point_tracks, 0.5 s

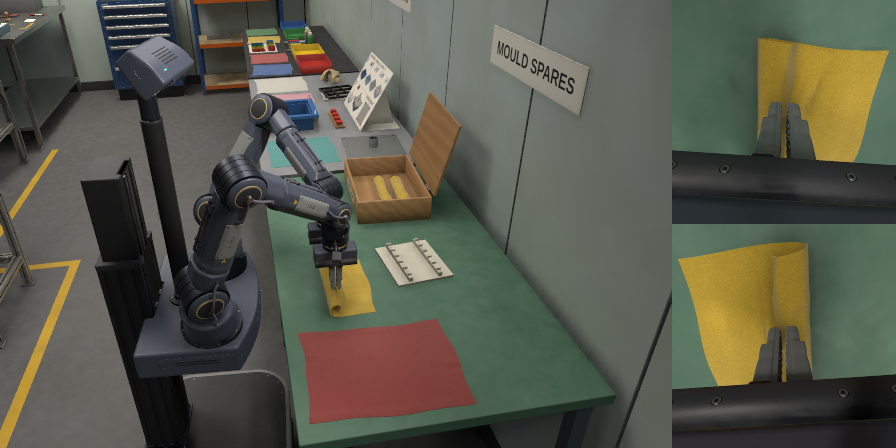R -1 162 1489, 2 86 51, -99 9 -11, 4. L -20 105 1590, 2 86 50, 99 -9 12, 5. Base. Camera 948, -2 -86 -51
0: (333.8, 245.6, 1.427)
1: (339.2, 282.4, 1.490)
2: (330.4, 283.3, 1.487)
10: (327.0, 223.4, 1.529)
11: (332.3, 259.0, 1.591)
12: (323.9, 259.8, 1.589)
base: (0.000, 0.000, 0.000)

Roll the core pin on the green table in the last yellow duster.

0: (331.1, 251.3, 1.435)
1: (337.0, 287.7, 1.498)
2: (327.1, 288.7, 1.495)
10: (324.4, 229.0, 1.538)
11: (330.2, 264.1, 1.600)
12: (320.9, 265.1, 1.597)
